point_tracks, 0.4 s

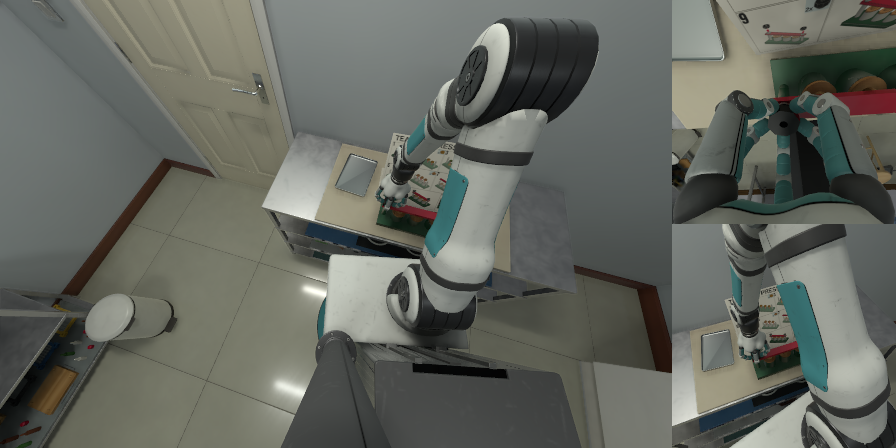R 211 -93 889, 0 40 92, 24 89 -39, 32, tips 0 -24 146, 23 -7 147, 14 19 146, -15 19 146, -24 -8 147. Base. Camera 919, 0 -40 -92
0: (395.9, 182.3, 0.779)
1: (386.1, 194.1, 0.899)
2: (390.5, 205.1, 0.879)
3: (0.000, -0.024, 0.146)
4: (0.023, -0.007, 0.147)
5: (0.014, 0.019, 0.146)
6: (-0.015, 0.019, 0.146)
7: (-0.024, -0.008, 0.147)
base: (0.000, 0.000, 0.000)

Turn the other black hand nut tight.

0: (395.9, 182.3, 0.779)
1: (386.0, 193.9, 0.900)
2: (390.6, 205.5, 0.878)
3: (0.000, -0.026, 0.145)
4: (0.024, -0.007, 0.147)
5: (0.015, 0.021, 0.146)
6: (-0.015, 0.020, 0.146)
7: (-0.025, -0.008, 0.147)
